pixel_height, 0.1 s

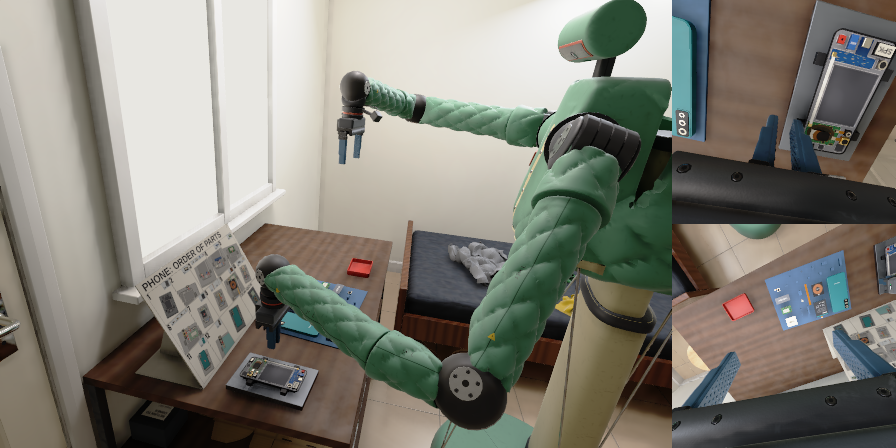R 57 216 1156, 0 100 0, -41 0 -91, 110. L -126 653 801, 0 100 0, -28 0 -96, 16. Camera 720, 2 36 93, 100 -6 0

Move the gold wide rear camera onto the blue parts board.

R349156504500500500500 L261351065500500500500
